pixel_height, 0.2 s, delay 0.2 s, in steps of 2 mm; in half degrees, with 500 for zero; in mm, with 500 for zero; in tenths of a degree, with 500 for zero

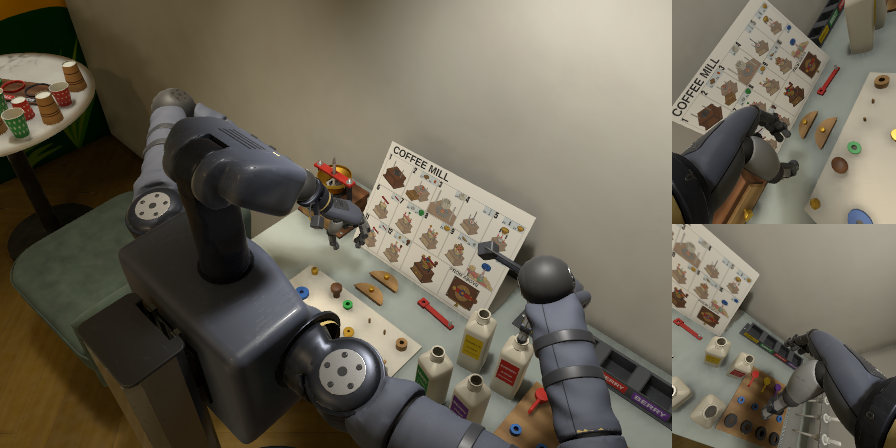R 343 798 590, 0 100 0, 70 0 71, 96, tips 15 -12 123, 21 106 124, 4 106 125, -13 107 122, -28 104 102. L 17 994 959, 1 100 0, -98 1 -21, 37, tips 15 -18 124, 23 -70 125, 6 -70 125, -10 -40 66, -21 -39 59. Base. Camera 1939, -1 70 72, 100 1 0

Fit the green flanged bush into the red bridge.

R540316570 L347279449500522500497t500496500i500498500m500498500r500500500l500501500 B500500500
